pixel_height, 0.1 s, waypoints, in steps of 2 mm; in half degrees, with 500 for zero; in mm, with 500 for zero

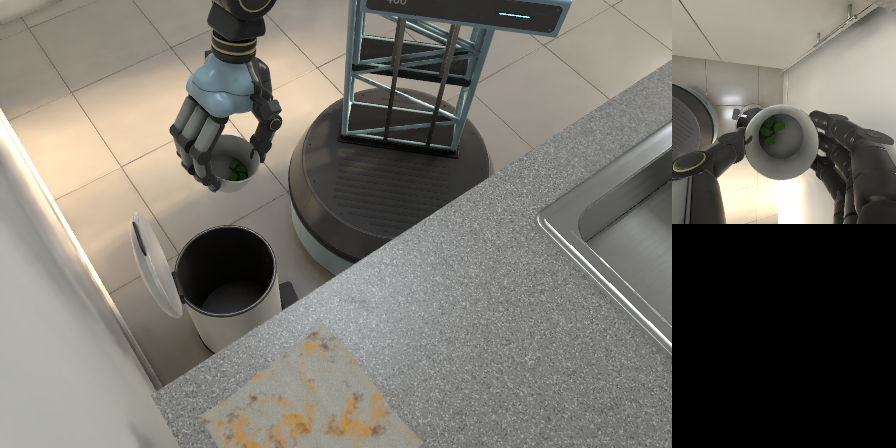R -146 760 557, -13 94 -33, -78 -30 -55, 79, tips 0 -55 176, 30 40 178, 0 47 178, -30 37 178. Camera 1684, 2 86 51, 100 -3 0

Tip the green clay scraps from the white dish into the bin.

R205181417502455522485t500515499i500491499m500492500r500491498
